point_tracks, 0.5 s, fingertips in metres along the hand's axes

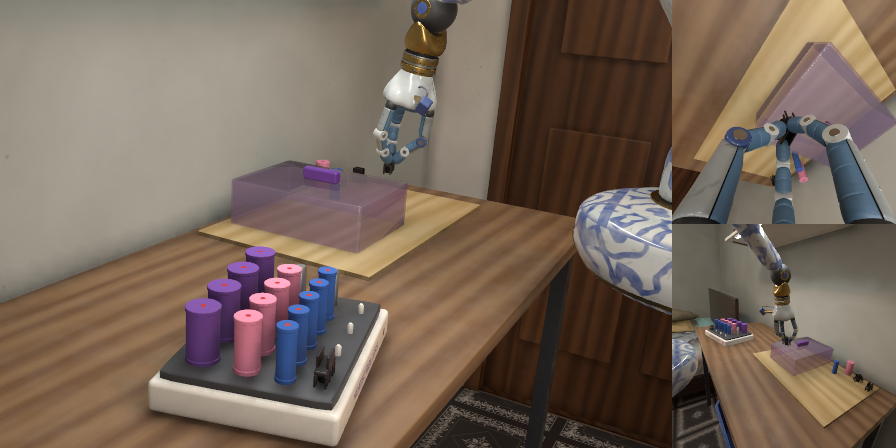R 100 -118 1301, -23 90 38, -90 -34 27, 12, tips 0 -6 145, 12 6 146, -21 11 146. Base. Camera 445, 6 -95 -31
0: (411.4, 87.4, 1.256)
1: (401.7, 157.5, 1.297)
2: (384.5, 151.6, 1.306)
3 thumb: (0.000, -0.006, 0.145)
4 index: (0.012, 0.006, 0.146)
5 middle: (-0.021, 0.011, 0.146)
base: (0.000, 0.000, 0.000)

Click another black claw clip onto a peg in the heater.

0: (405.9, 95.2, 1.135)
1: (391.4, 171.0, 1.177)
2: (379.6, 166.9, 1.183)
3 thumb: (0.000, 0.000, 0.142)
4 index: (0.002, 0.003, 0.141)
5 middle: (-0.010, 0.006, 0.142)
